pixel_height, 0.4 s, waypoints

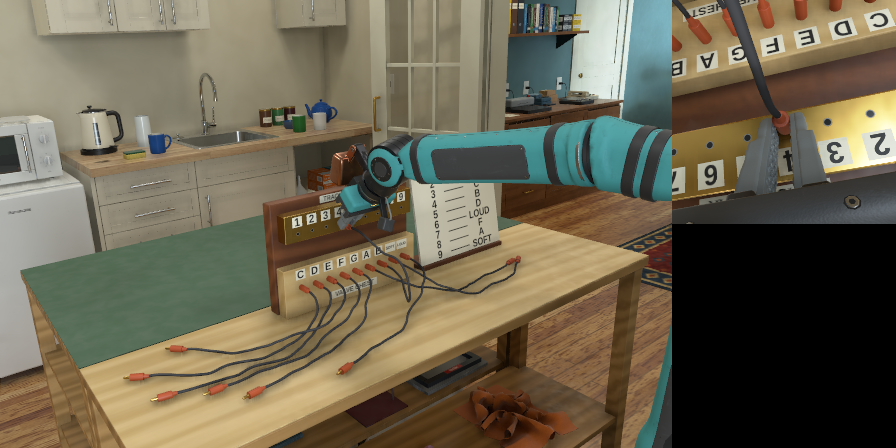R 7 374 1200, -42 69 59, -81 1 -59, 12. Base. Camera 568, -1 30 95, 100 4 0

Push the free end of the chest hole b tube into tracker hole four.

R342220194500500500488 B500500500
